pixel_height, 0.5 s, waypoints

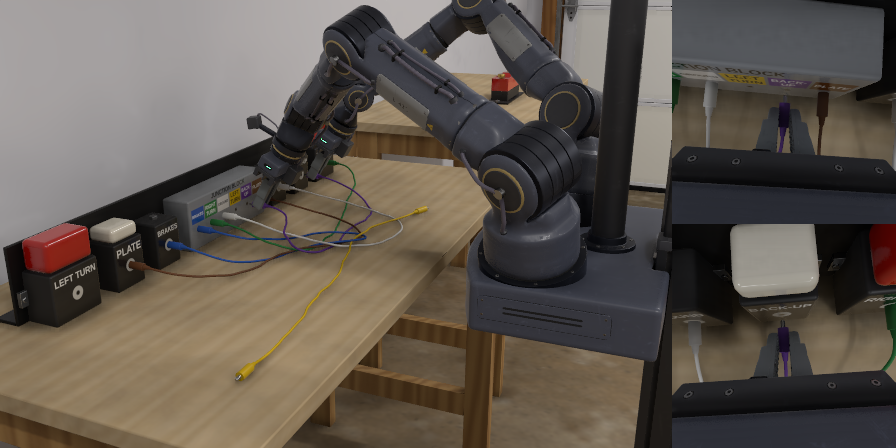R -60 480 1763, -46 86 23, 44 0 90, 12. L -164 481 1545, -45 87 21, 43 0 90, 12. Base. Camera 530, -1 33 95, 100 2 0

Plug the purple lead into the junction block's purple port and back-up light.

R309171050500500500489 L255199049500500500488 B500500500
